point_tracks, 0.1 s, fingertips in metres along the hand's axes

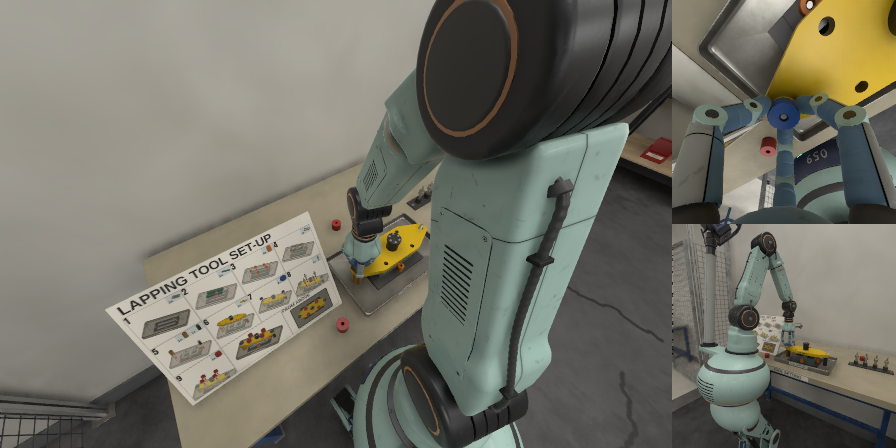R 66 116 678, 0 63 77, 81 46 -38, 25, tips 0 -22 146, 19 10 147, -15 10 146. Base. Camera 694, 0 -64 -77
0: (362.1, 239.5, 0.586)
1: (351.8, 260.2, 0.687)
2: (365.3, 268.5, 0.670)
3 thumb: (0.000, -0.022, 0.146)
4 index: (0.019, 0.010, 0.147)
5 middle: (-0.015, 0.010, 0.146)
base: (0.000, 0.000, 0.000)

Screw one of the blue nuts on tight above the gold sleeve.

0: (361.9, 239.5, 0.586)
1: (355.4, 260.2, 0.687)
2: (360.9, 268.5, 0.670)
3 thumb: (0.000, -0.010, 0.141)
4 index: (-0.003, 0.000, 0.135)
5 middle: (0.004, -0.001, 0.134)
